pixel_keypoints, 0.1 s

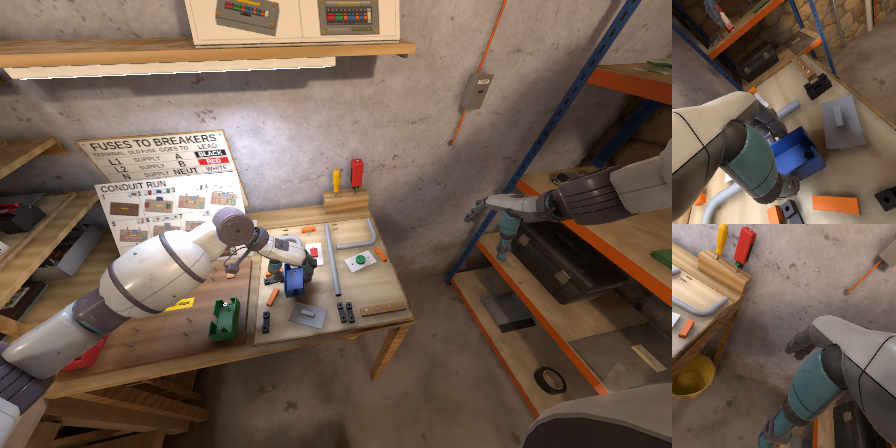R 416 30 624, 0 71 71, -14 -70 70, 119, tips 21 -14 152, 30 130 154, 6 130 155. L -131 163 694, 0 71 71, -99 11 -11, 51, tips 22 -23 153, 33 -95 155, 9 -95 154. Base. Head -8 45. Camera 1526, 0 -71 -71

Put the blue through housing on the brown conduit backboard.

R671465500 L446528457444569462463565463t503459487i498523495m499521493 B500500500
